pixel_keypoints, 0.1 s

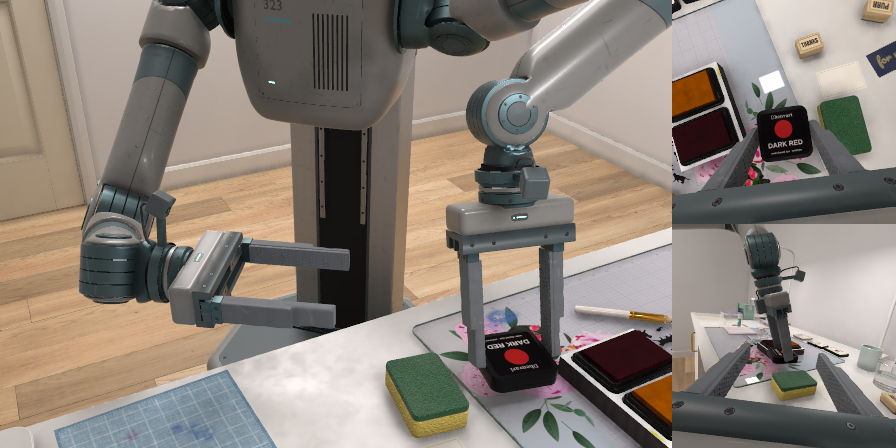R -4 69 782, 99 7 -14, -15 49 -86, 100. L 197 138 780, 8 98 17, -98 11 -19, 76. Camera 565, 0 -87 -49

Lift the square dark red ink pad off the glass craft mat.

R391578500 L648461476611630482688620470
